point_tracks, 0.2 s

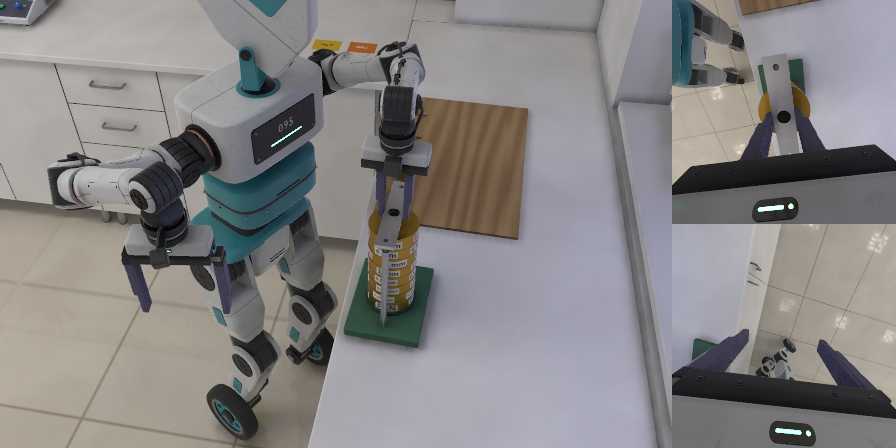R -256 136 1205, 3 73 68, -100 -2 6, 128. L 119 -28 1450, 2 73 68, 97 15 -20, 39. Base. Camera 1265, -3 -73 -68
0: (172.4, 253.2, 1.124)
1: (228.2, 303.7, 1.201)
2: (142.8, 301.8, 1.209)
10: (395.0, 163.1, 1.369)
11: (407.3, 211.4, 1.444)
12: (378.8, 207.1, 1.456)
base: (0.000, 0.000, 0.000)

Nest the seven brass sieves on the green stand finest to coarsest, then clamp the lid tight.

0: (172.3, 253.1, 1.124)
1: (228.1, 303.6, 1.201)
2: (142.7, 301.7, 1.209)
10: (394.9, 165.2, 1.372)
11: (404.4, 212.8, 1.449)
12: (381.5, 209.3, 1.458)
